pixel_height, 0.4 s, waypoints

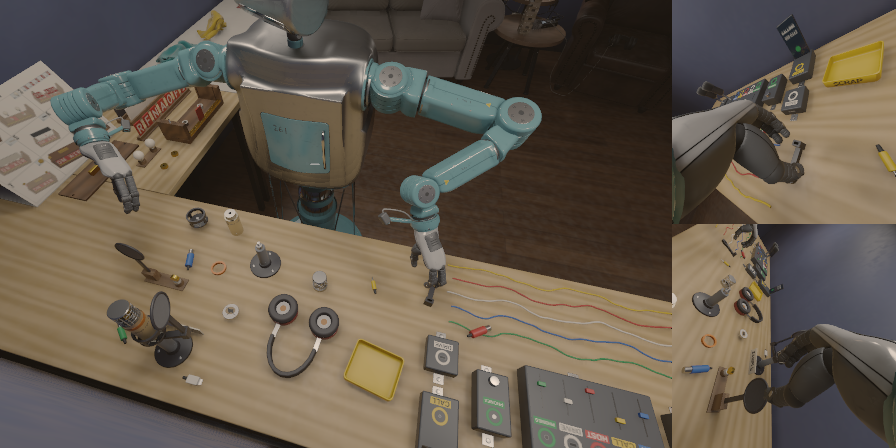R -488 573 488, -7 92 -38, 74 -21 -64, 46, tips 15 16 124, 21 77 126, 4 78 126. L 221 724 383, -1 100 0, -46 0 89, 46, tips 15 -16 124, 21 -77 126, 4 -77 125. Base. Camera 823, 0 80 60, 100 0 0

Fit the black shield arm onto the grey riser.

R126201250500500500501t500500500i500500500m500500500 L438269085501432500499t500500500i500500500m500500500 B500500500
